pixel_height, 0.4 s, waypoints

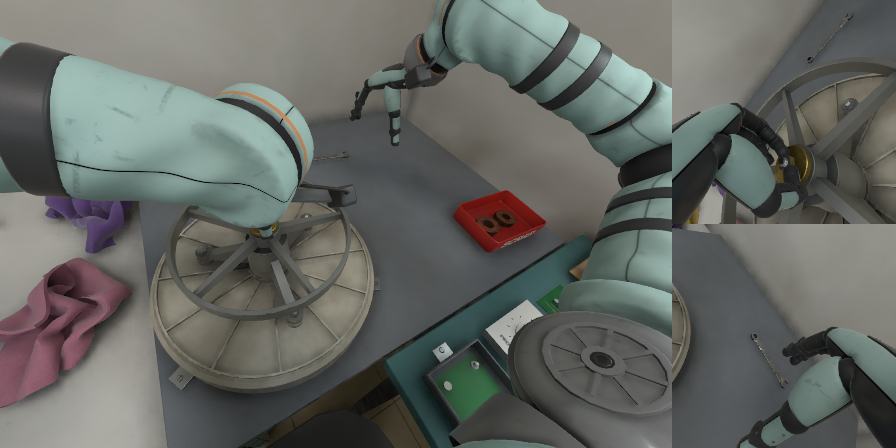R 92 228 430, 0 100 0, -63 1 78, 81, tips 13 -11 103, 20 89 104, 6 89 105. L -72 284 238, 0 100 -1, 36 -1 -93, 4, tips 15 -26 90, 16 -49 92, 6 -36 62. Base. Head -30 38. Camera 434, 8 75 65, 99 -11 0

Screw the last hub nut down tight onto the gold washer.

R373126207500500500500t500500500i500500500m500500500 L262222150500609499496t500491497i501510495m500500496 B500500500 E499500
